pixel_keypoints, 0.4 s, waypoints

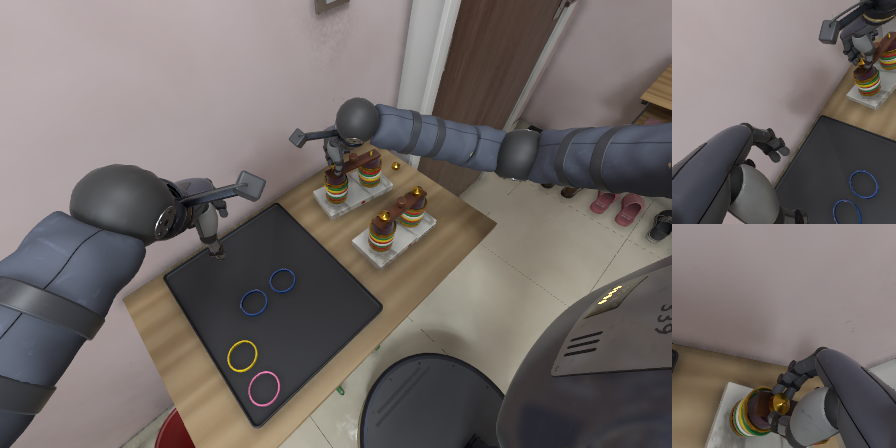R -1 -140 724, 3 57 82, -27 -79 56, 17, tips 15 30 124, 24 62 125, 7 63 125, -10 43 56, -22 42 51. L -186 12 479, 3 57 82, 27 79 -56, 64, tips 15 -7 124, 24 -86 126, 6 -86 126, -10 -40 66, -21 -38 59. Base. Camera 645, -3 -57 -82

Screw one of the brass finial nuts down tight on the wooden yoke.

R497347499505419498494403500t500496500i500503500m500503500r500500500l500500500 L350431500384541503381481497t500500500i500500500m500500500r500500500l501500499
